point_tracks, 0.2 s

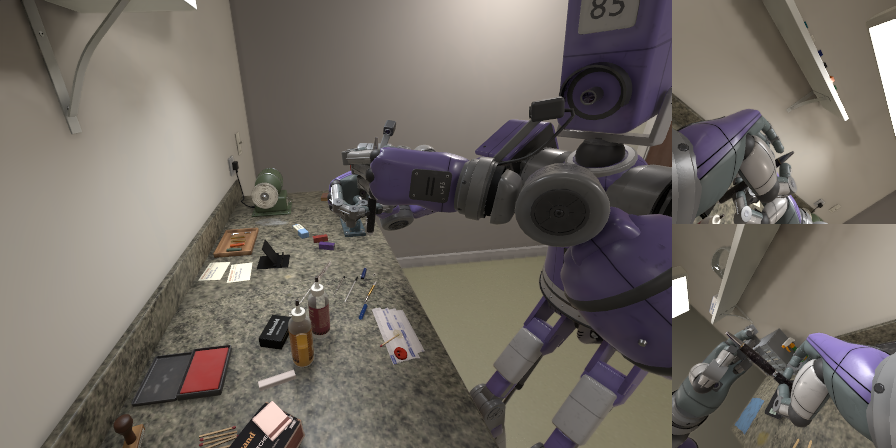R 54 -11 438, 36 59 -72, -93 16 -34, 2, tips 18 34 106, 19 56 108, 7 46 62, -10 44 56. L 48 -98 419, -32 -39 86, 95 -12 30, 9, tips 17 -30 106, 18 -64 108, 7 -43 74, -10 -41 66. Camera 503, -4 -91 -41
0: (340.7, 175.5, 0.525)
1: (379.3, 214.3, 0.442)
2: (365.7, 216.6, 0.434)
3: (0.018, 0.034, 0.106)
4: (0.019, 0.056, 0.108)
5: (0.007, 0.046, 0.062)
6: (-0.010, 0.044, 0.056)
10: (419.6, 173.7, 0.315)
11: (379.8, 150.7, 0.423)
12: (360.6, 151.7, 0.414)
13: (0.017, -0.030, 0.106)
14: (0.018, -0.064, 0.108)
15: (0.007, -0.043, 0.074)
16: (-0.010, -0.041, 0.066)

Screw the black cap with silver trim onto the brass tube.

0: (340.4, 175.7, 0.525)
1: (378.3, 214.6, 0.442)
2: (365.8, 216.7, 0.435)
3: (0.019, 0.043, 0.102)
4: (0.020, 0.048, 0.103)
10: (437.2, 170.4, 0.326)
11: (376.5, 149.8, 0.426)
12: (359.5, 151.8, 0.412)
13: (0.017, -0.029, 0.106)
14: (0.017, -0.065, 0.107)
15: (0.007, -0.044, 0.073)
16: (-0.010, -0.041, 0.065)
